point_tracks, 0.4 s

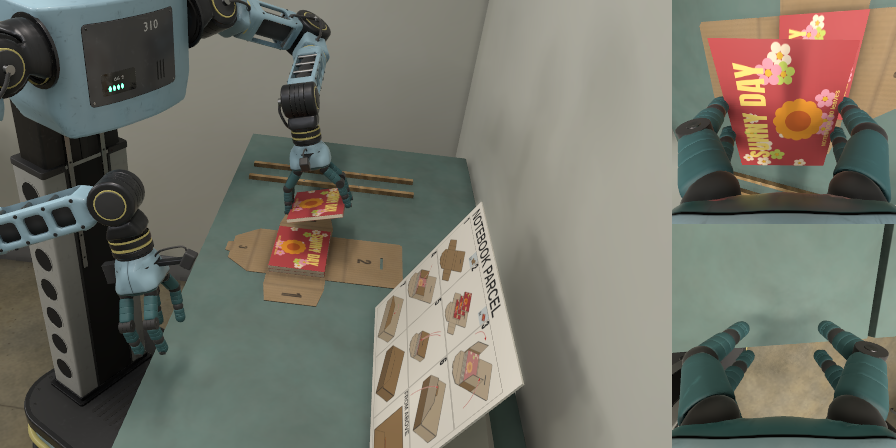R -272 164 987, 17 91 37, -8 39 -92, 71, tips 19 -44 131, 19 43 131, -19 43 131, -19 -43 131. L -38 -46 1357, 15 90 40, -99 10 14, 110, tips 19 62 131, 19 -64 130, -19 -64 131, -19 62 131. Base. Camera 801, 9 -84 -54
0: (136.2, 259.9, 0.943)
1: (167.9, 314.0, 1.029)
2: (148.5, 346.0, 0.945)
3: (0.019, -0.044, 0.131)
4: (0.019, 0.043, 0.131)
5: (-0.019, 0.043, 0.131)
6: (-0.019, -0.043, 0.131)
10: (307.7, 147.1, 1.309)
11: (287.0, 204.3, 1.366)
12: (347.5, 197.8, 1.348)
13: (0.019, 0.062, 0.131)
14: (0.019, -0.064, 0.130)
15: (-0.019, -0.064, 0.131)
16: (-0.019, 0.062, 0.131)
base: (0.000, 0.000, 0.000)

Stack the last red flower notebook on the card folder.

0: (138.2, 259.0, 0.944)
1: (169.6, 313.3, 1.031)
2: (150.3, 345.1, 0.947)
10: (308.9, 147.2, 1.311)
11: (291.5, 203.9, 1.367)
12: (345.0, 198.2, 1.351)
13: (0.019, 0.042, 0.135)
14: (0.019, -0.031, 0.135)
15: (-0.019, -0.035, 0.136)
16: (-0.019, 0.031, 0.134)
base: (-0.010, -0.018, -0.006)
